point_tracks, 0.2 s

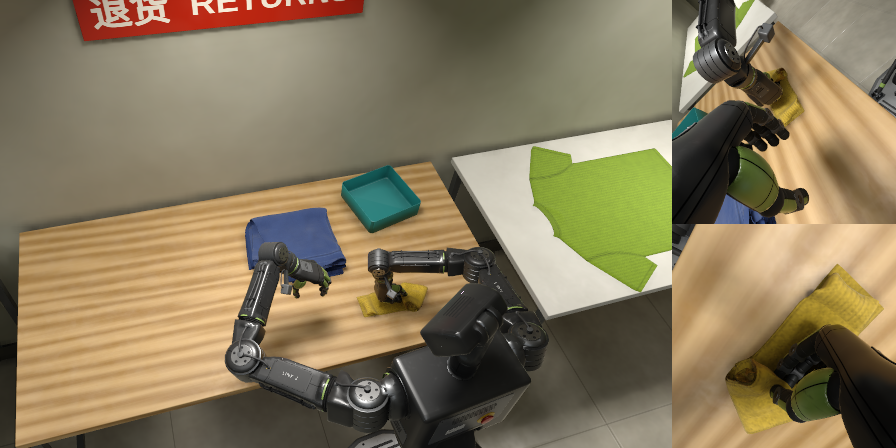R 218 233 1962, 76 21 62, -59 62 51, 2, tips 16 40 123, 21 57 125, 4 57 124, -13 53 122, -28 54 109. L -77 204 1767, -7 64 77, -97 12 -19, 59, tips 15 -10 125, 21 -84 125, 4 -84 125, -13 -85 121, -28 -87 110. Base. Camera 1673, 8 -64 -77
0: (375.4, 288.6, 1.888)
1: (403.7, 292.1, 1.957)
2: (399.4, 295.8, 1.968)
3: (0.016, 0.040, 0.123)
4: (0.021, 0.057, 0.125)
5: (0.004, 0.057, 0.124)
6: (-0.013, 0.053, 0.122)
7: (-0.028, 0.054, 0.109)
10: (310.6, 268.6, 1.675)
11: (295.7, 293.9, 1.760)
12: (322.1, 290.1, 1.775)
13: (0.015, -0.010, 0.125)
14: (0.021, -0.084, 0.125)
15: (0.004, -0.084, 0.125)
16: (-0.013, -0.085, 0.121)
17: (-0.028, -0.087, 0.110)
base: (0.000, 0.000, 0.000)

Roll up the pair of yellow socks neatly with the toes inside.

0: (377.7, 286.5, 1.881)
1: (403.1, 292.6, 1.958)
2: (398.7, 295.9, 1.967)
3: (0.016, 0.041, 0.123)
4: (0.020, 0.055, 0.125)
5: (0.004, 0.057, 0.125)
6: (-0.013, 0.056, 0.122)
7: (-0.028, 0.057, 0.109)
10: (311.0, 268.5, 1.675)
11: (296.0, 293.8, 1.759)
12: (322.4, 290.0, 1.775)
13: (0.015, -0.009, 0.125)
14: (0.021, -0.083, 0.125)
17: (-0.028, -0.086, 0.110)
